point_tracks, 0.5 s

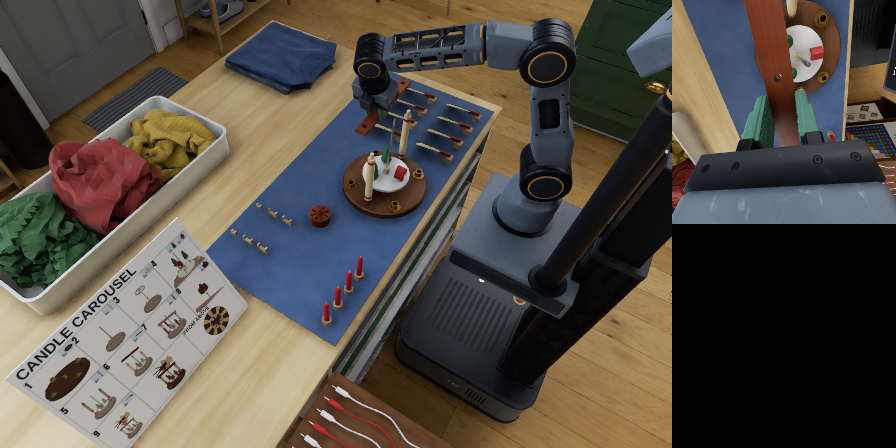R 103 -282 1159, 15 36 92, 84 44 -31, 27. Base. Camera 1083, 0 -59 -81
0: (372.9, 76.7, 1.048)
1: (368.5, 104.8, 1.166)
2: (385.2, 111.7, 1.151)
base: (0.000, 0.000, 0.000)

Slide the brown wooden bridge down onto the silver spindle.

0: (406.9, 89.8, 1.021)
1: (404.0, 119.4, 1.134)
2: (411.5, 122.5, 1.128)
